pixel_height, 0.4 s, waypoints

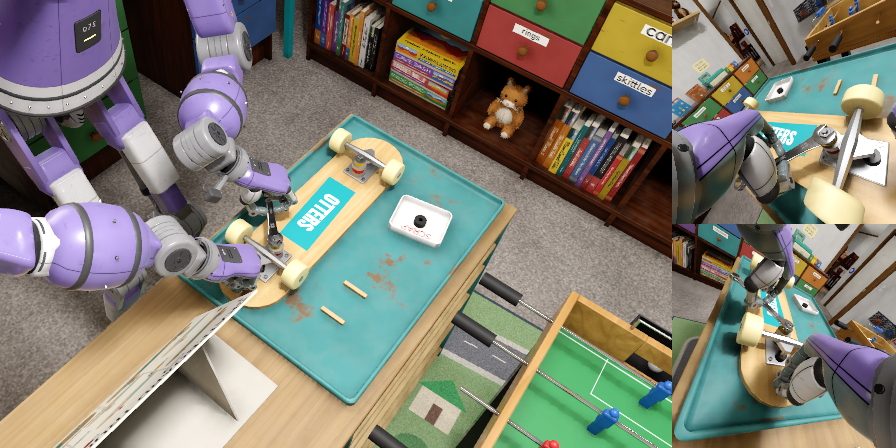R -91 936 565, 0 100 0, 90 0 43, 0, tips 15 43 123, 23 48 124, 6 45 122, -10 43 56. L -41 914 713, 4 100 1, -97 5 -25, 2, tips 18 -34 106, 19 -57 107, 7 -45 62, -10 -43 55. Base. Camera 967, 7 79 60, 100 -9 0

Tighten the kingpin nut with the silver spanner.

R237286021500500500500t504531484i495486493m499490493r500500500 L278213053500520500498t502491496i502511494r500501501 B500500500
